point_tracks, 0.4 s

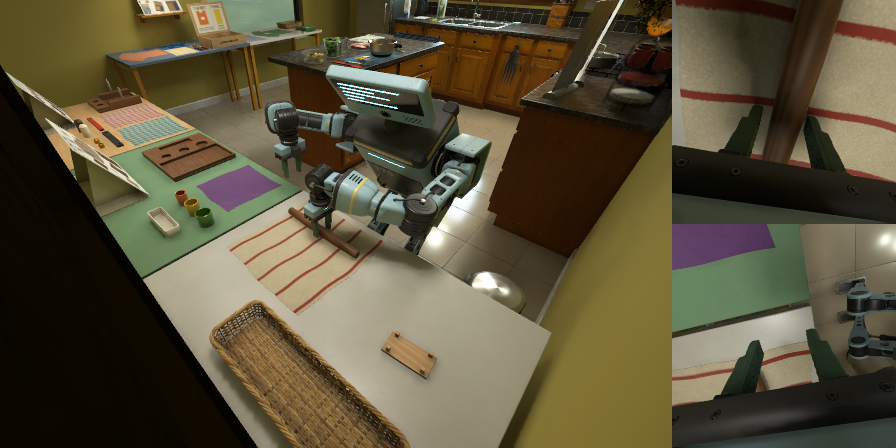R -168 -204 1211, 1 77 64, 70 -46 54, 50. L -48 20 1084, 1 76 65, -70 47 -54, 48. Base. Camera 737, -1 -76 -65
0: (288.6, 141.7, 1.133)
1: (284.7, 173.9, 1.192)
2: (298.6, 167.2, 1.230)
10: (319.7, 200.8, 1.006)
11: (313.9, 233.4, 1.065)
12: (328.0, 224.1, 1.102)
base: (0.000, 0.000, 0.000)

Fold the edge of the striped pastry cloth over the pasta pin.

0: (288.5, 141.6, 1.133)
1: (284.7, 173.9, 1.191)
2: (298.6, 167.2, 1.229)
10: (324.3, 193.0, 0.973)
11: (318.0, 227.1, 1.032)
12: (332.4, 217.7, 1.069)
